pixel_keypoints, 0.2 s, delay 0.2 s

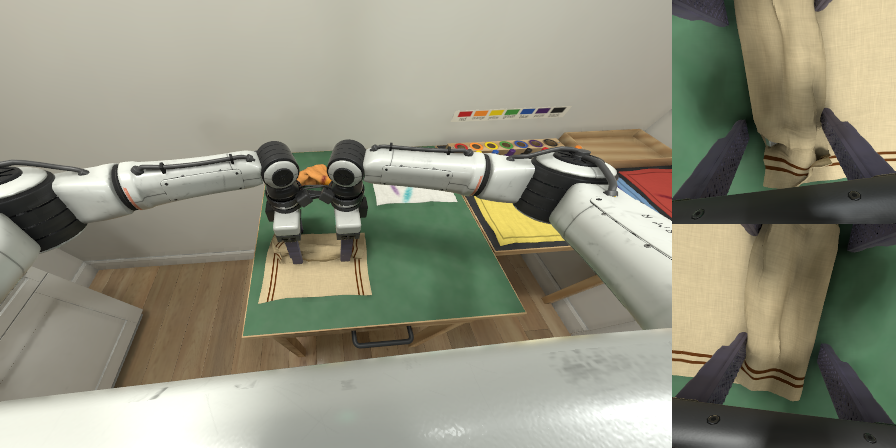R 20 48 590, 0 58 81, -7 -81 58, 79. L -99 53 586, 0 59 81, 8 81 -58, 82. Base. Head -6 54. Camera 1323, 0 -58 -81

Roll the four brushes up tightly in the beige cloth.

R508482504508547507505504499 L454485503461552507462506499 B500500500 E499500
